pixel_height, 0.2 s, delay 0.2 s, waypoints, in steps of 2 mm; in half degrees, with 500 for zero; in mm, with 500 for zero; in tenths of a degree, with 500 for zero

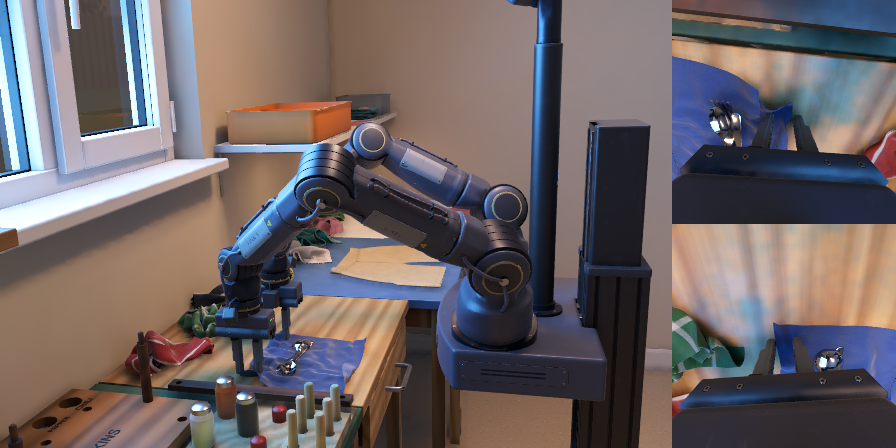R -152 580 1407, 0 100 0, 97 0 -25, 24. L -198 580 1235, 0 100 0, -97 0 24, 29. Base. Camera 1353, -1 23 97, 100 4 0

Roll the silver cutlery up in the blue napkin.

R278334385500499500499 L248368385500500502495 B500500500
